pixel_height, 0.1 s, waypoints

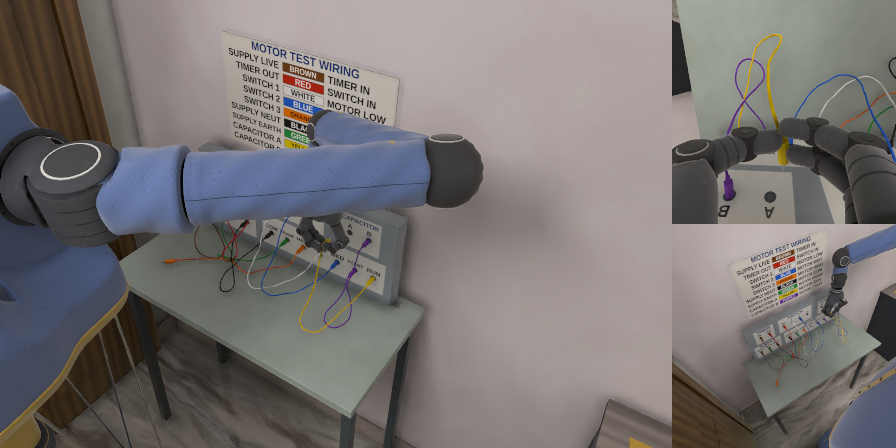R -5 941 1129, 2 100 6, -84 -1 54, 0, tips 0 -13 159, 15 4 160, -15 13 161. Camera 1178, 2 61 79, 100 -3 0

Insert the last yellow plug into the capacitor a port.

R333242229500501499500t500520487i500485490m500482490
